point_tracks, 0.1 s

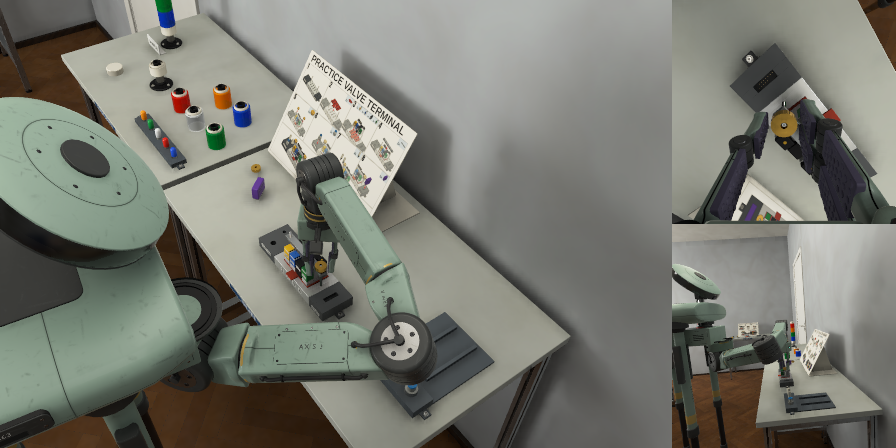R -32 82 1340, -1 70 71, -100 -8 6, 31. Base. Camera 1115, 1 -70 -71
0: (319.4, 222.1, 1.255)
1: (331.9, 263.3, 1.339)
2: (307.7, 261.3, 1.342)
base: (0.000, 0.000, 0.000)

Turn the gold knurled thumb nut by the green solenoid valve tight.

0: (319.4, 222.0, 1.256)
1: (324.5, 261.9, 1.342)
2: (315.0, 262.6, 1.341)
